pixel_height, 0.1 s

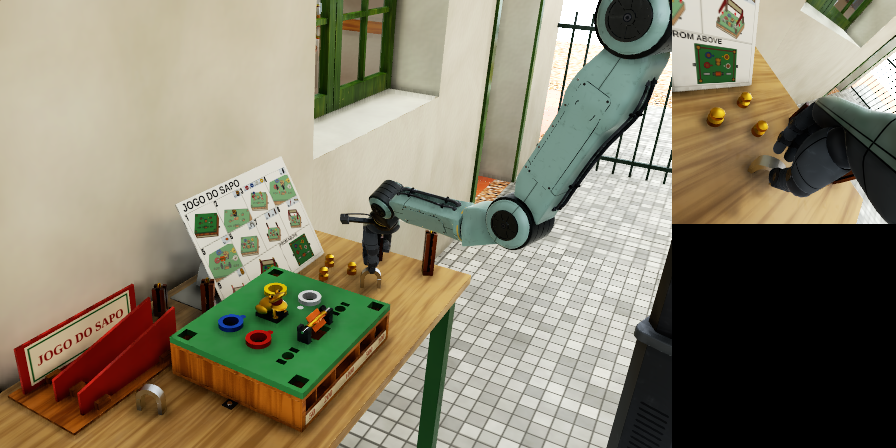R 121 787 1467, 0 100 0, 1 0 100, 20, tips 20 37 149, 31 77 150, 8 76 150, -14 49 80. Base. Camera 857, 2 42 91, 100 -4 0

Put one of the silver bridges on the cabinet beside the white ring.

R370266057500500500491t500504500i500494500m500494500r500500500 B500500500
